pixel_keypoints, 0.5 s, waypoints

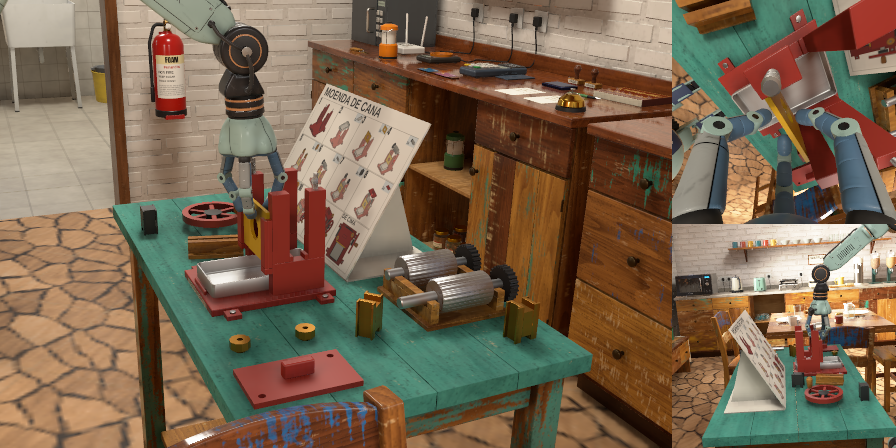R -134 -29 1250, 4 93 35, 84 16 -52, 31, tips 0 -25 146, 20 12 147, -19 12 146. Base. Camera 540, 2 -94 -34

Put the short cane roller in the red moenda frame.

R411345494404450496430458494t500499500i500500500m498501501
